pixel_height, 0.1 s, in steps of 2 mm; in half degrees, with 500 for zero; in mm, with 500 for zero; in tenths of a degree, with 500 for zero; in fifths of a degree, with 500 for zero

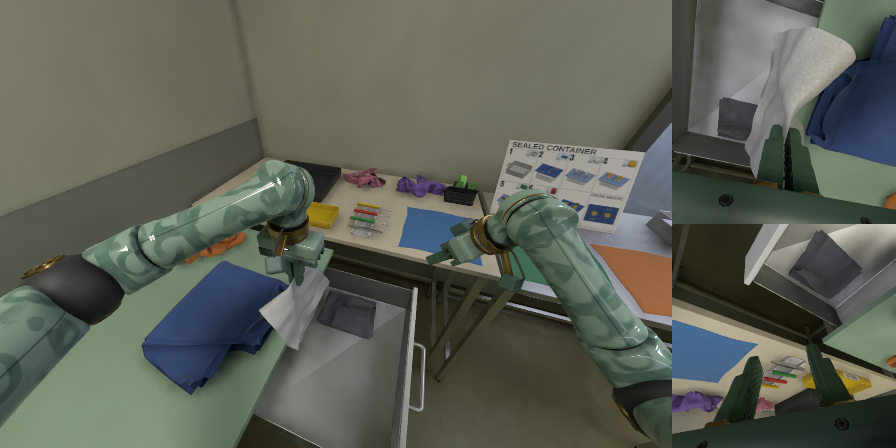R 242 379 365, -26 85 46, -87 0 -49, 44. L -83 375 297, -2 100 -1, -96 -2 30, 4. Base. Head -8 38. Camera 1407, 0 62 79, 100 0 0

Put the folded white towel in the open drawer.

R439254514 L311288509500502499501 B500500500
